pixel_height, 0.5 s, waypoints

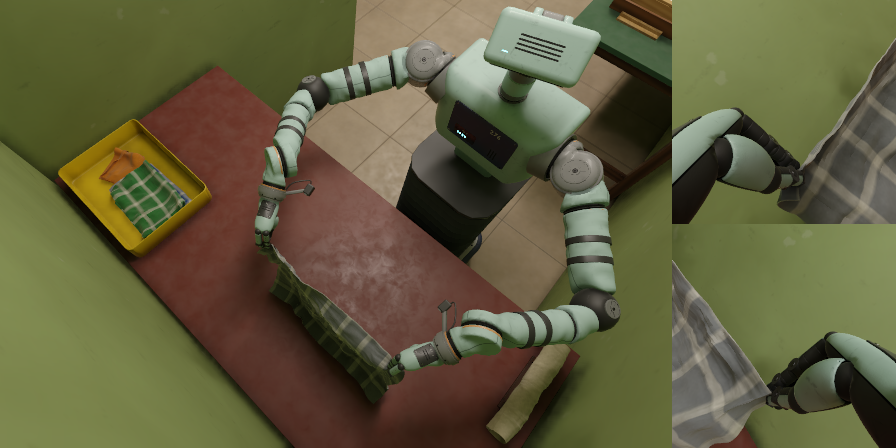R -158 888 337, -14 91 -40, -29 -42 -86, 0, tips 11 35 105, 18 40 105, 5 36 104. L 132 888 63, -39 91 -17, 84 42 35, 0, tips 12 -31 106, 15 -43 105, 3 -41 105. Base. Camera 1178, 1 91 40, 100 -1 0

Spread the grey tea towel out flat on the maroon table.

R281238238498498500500t503520492i498488495m500496498 L402350237499502502500t503478491i502514494m501506497 B500500500
